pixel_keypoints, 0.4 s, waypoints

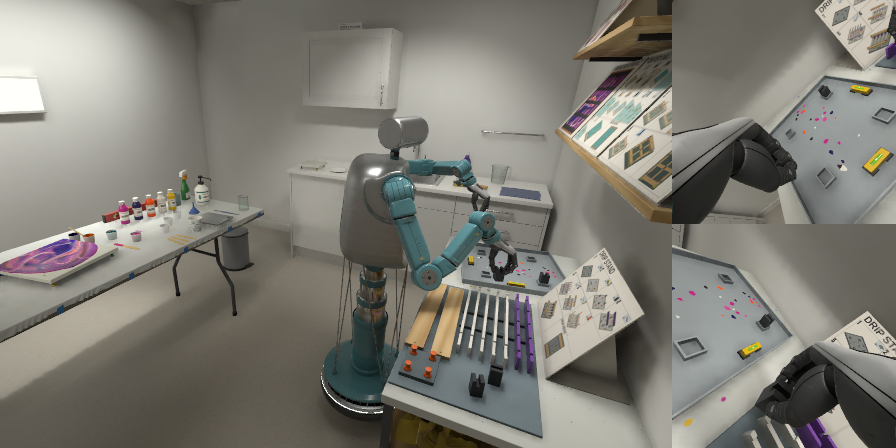R 616 172 1331, -3 93 36, 100 5 -6, 25, tips 15 27 124, 21 67 125, 4 67 125. L 672 -56 1669, -3 93 36, -93 -15 34, 0, tips 14 -42 123, 21 -50 125, 4 -49 124. Base. Camera 738, 3 -93 -36

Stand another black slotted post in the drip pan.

R659511598649550596657552593t502513496i500491498m500495498 L644444500638480500642481500t502489496i499509496m500503499 B500500500
